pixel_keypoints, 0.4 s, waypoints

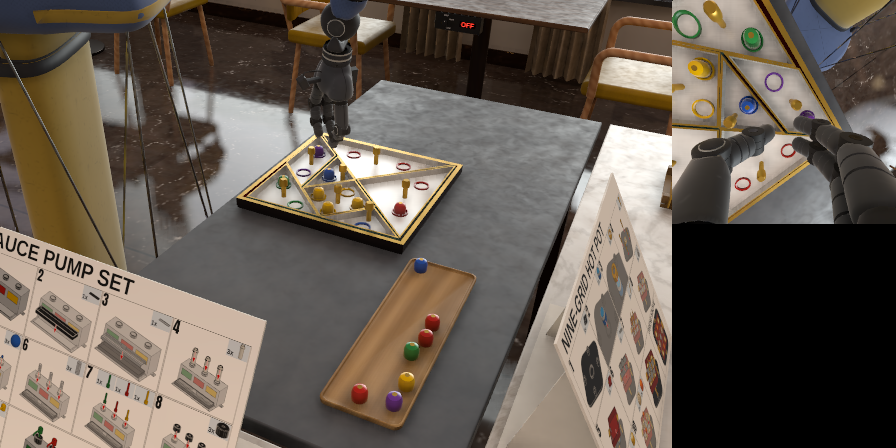R -15 -200 1516, -9 74 67, -41 -64 65, 23, tips 0 -23 177, 15 21 178, -15 22 178. Base. Camera 737, 2 -85 -53

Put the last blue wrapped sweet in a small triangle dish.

R528328420527415420515395425t500498500i500503500m500502500 B500500500
